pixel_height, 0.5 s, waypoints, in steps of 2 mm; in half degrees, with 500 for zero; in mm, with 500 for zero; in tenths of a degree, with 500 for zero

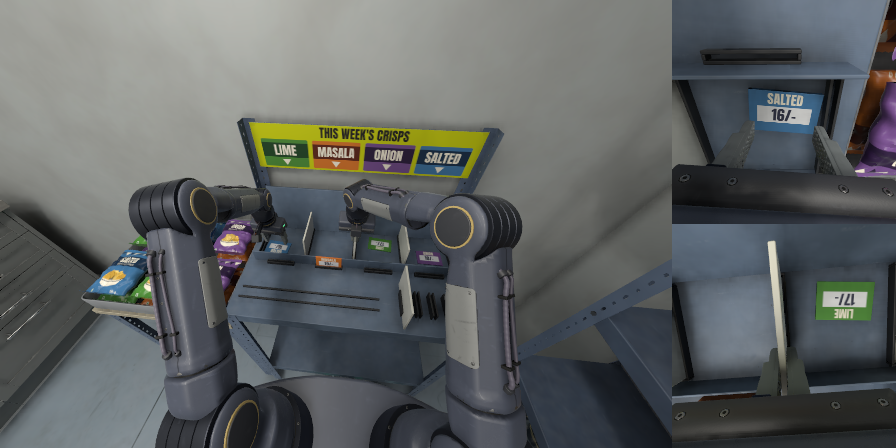R 68 583 524, 2 98 20, 99 0 -11, 6. L -225 635 560, 4 99 17, -98 0 20, 64. Base. Camera 1543, 0 70 71, 100 0 0

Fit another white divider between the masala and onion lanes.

R354236480500500500494 L276239454
